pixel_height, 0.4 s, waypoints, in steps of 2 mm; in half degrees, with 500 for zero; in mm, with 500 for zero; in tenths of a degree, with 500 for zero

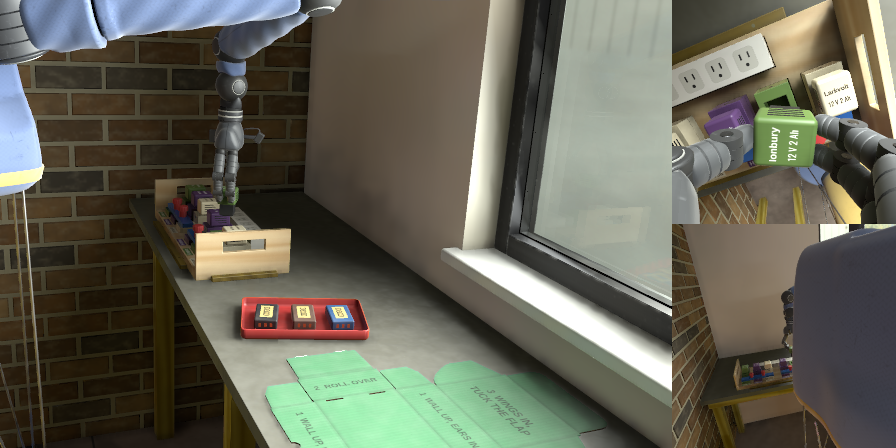R -245 477 1860, -2 100 -2, -3 -2 -100, 48, tips 0 -35 176, 15 35 178, -15 35 178. Base. Camera 1518, 2 28 96, 100 -6 0

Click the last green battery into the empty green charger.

R225203502500522499485t500528490i500476493m500477494 B500500501
